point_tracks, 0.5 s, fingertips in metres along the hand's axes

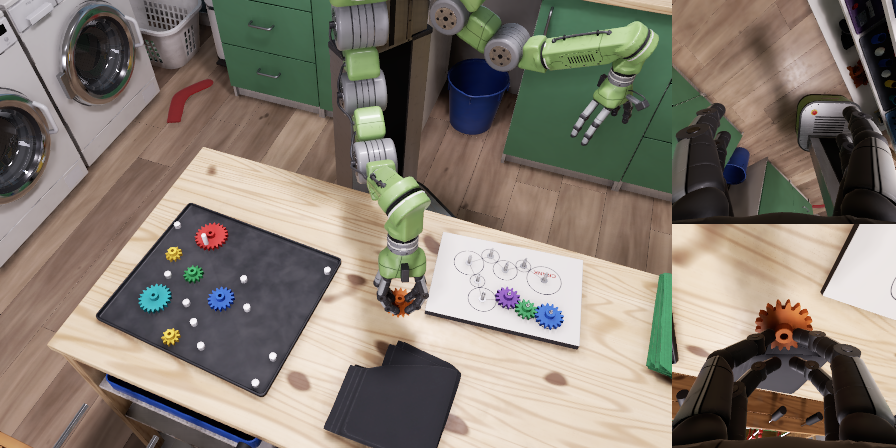R 134 163 1194, 4 81 59, 100 -5 0, 16, tips 19 -16 147, 18 17 147, -18 13 145, -18 -11 145. L 696 -258 1518, 4 62 78, -85 43 -30, 126, tips 18 74 147, 18 -74 147, -18 -74 147, -18 74 147. Base. Camera 1148, -4 -62 -78
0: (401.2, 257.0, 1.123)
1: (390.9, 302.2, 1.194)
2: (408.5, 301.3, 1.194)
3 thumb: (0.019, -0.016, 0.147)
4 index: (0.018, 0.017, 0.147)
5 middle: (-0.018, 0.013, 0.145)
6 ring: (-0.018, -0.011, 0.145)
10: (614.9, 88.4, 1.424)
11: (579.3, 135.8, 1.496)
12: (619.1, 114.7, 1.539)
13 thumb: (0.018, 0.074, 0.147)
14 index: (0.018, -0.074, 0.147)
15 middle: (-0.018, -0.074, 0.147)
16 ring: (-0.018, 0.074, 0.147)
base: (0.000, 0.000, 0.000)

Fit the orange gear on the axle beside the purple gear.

0: (447.1, 247.8, 1.132)
1: (440.2, 293.0, 1.202)
2: (450.1, 291.3, 1.204)
3 thumb: (0.019, -0.013, 0.146)
4 index: (0.018, 0.012, 0.146)
10: (614.9, 88.4, 1.424)
11: (579.4, 135.8, 1.496)
12: (619.1, 114.8, 1.539)
